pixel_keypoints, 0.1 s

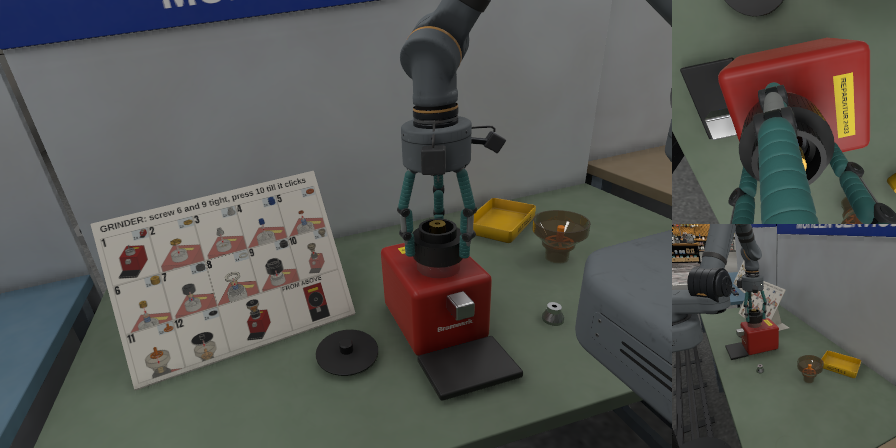R 168 30 701, 12 89 44, -70 -24 67, 82. Base. Camera 542, -12 -89 -44

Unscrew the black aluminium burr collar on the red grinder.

R599425499630528530572526471 B500500500
